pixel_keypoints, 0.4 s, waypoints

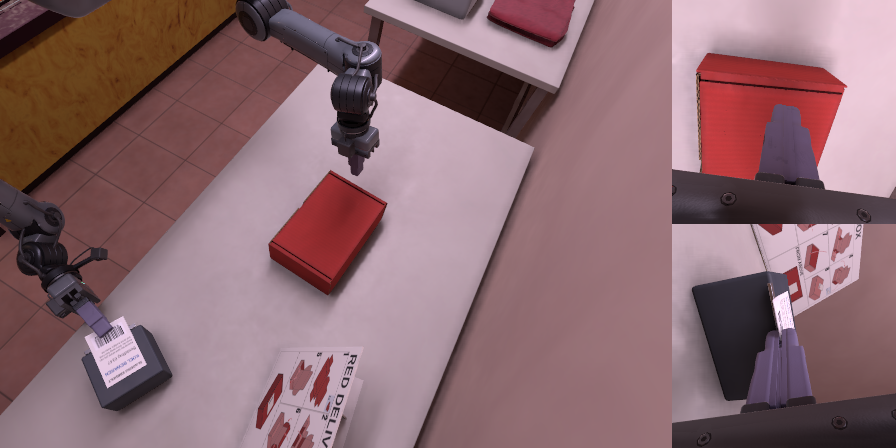R -463 210 816, 72 67 -18, 15 -40 -90, 0. L 49 -131 961, 9 58 81, 83 40 -38, 0. Base. Camera 1732, 9 -48 -87

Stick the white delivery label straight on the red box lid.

R219572460258638457255636463 L517357500 B500500500
